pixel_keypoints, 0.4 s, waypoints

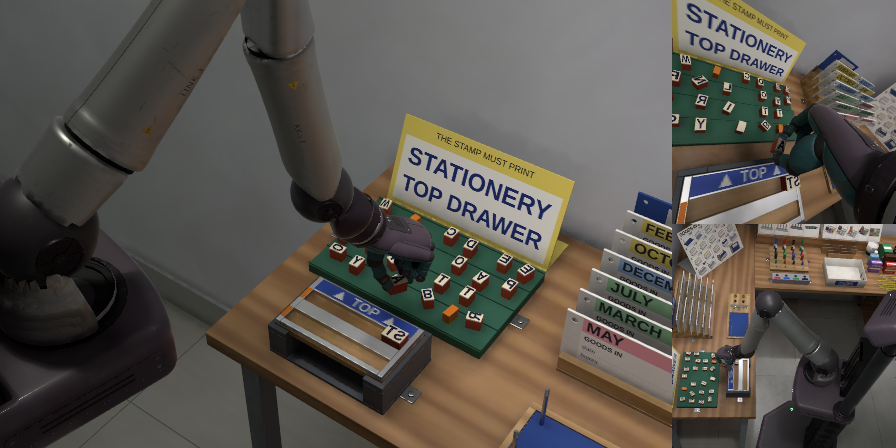R 88 76 1396, 2 75 66, 93 -26 26, 8, tips 15 30 124, 16 62 125, 7 45 62, -10 42 56, -22 41 51. Base. Camera 1087, -3 -74 -67

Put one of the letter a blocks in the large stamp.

R545527470540631471549617474t503516495i502484494m500499501r499501500l501499501 B500500500
